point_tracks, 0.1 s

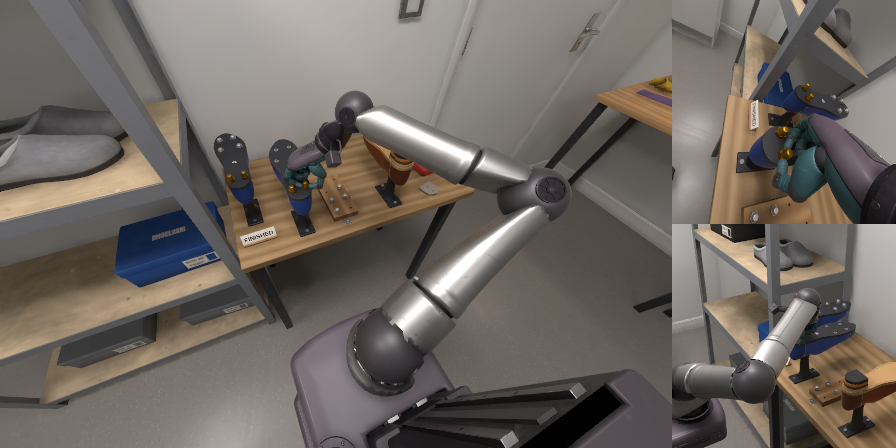R -78 -93 651, 0 61 79, -99 -11 8, 6, tips 17 31 106, 18 61 108, 6 43 73, -10 41 66, -21 39 59. Base. Camera 626, 0 -61 -79
0: (300.0, 148.8, 0.556)
1: (310.0, 187.9, 0.650)
2: (300.4, 187.0, 0.652)
3: (0.017, 0.031, 0.106)
4: (0.018, 0.061, 0.108)
5: (0.006, 0.043, 0.073)
6: (-0.010, 0.041, 0.066)
7: (-0.021, 0.039, 0.059)
base: (0.000, 0.000, 0.000)

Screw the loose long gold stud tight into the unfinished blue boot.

0: (300.7, 148.9, 0.554)
1: (308.7, 189.2, 0.646)
2: (303.0, 185.9, 0.654)
3: (0.018, 0.039, 0.102)
4: (0.020, 0.053, 0.104)
5: (0.006, 0.043, 0.071)
6: (-0.010, 0.041, 0.063)
7: (-0.021, 0.039, 0.056)
